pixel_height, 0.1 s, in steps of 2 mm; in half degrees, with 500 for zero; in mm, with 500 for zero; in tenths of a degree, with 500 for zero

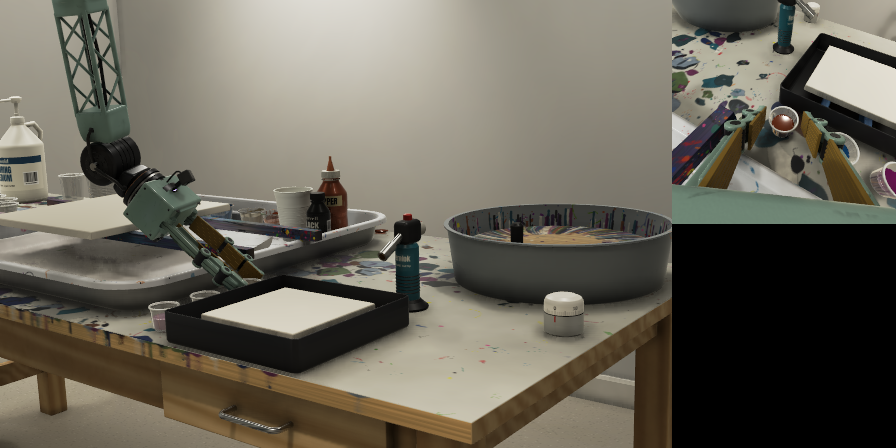R -191 406 1690, 72 65 -23, -30 0 -95, 66. Base. Camera 1236, -1 18 98, 100 4 0

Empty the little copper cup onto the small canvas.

R241276415500500500500 B500500500
